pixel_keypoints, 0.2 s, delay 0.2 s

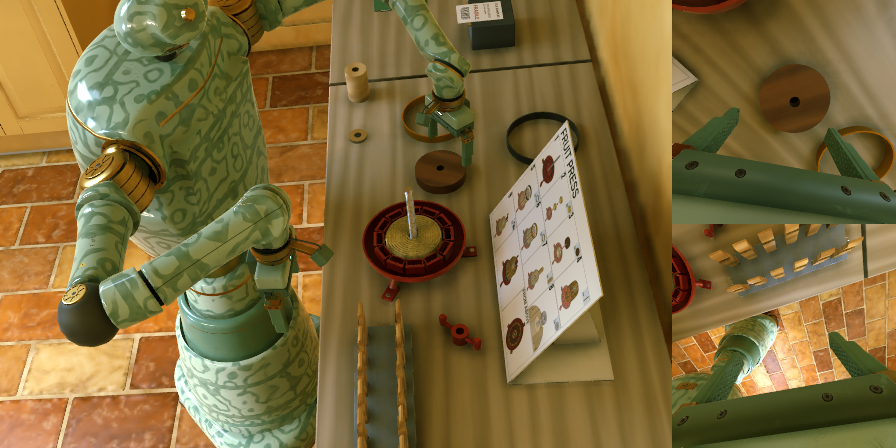R -81 119 1505, 13 65 75, -10 76 -64, 110. L 249 -171 1995, 10 68 72, -54 -57 62, 110. Base. Camera 1489, -13 -66 -74

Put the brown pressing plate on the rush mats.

R437538500456559500445654500 L614329520598367520633414521 B500500500
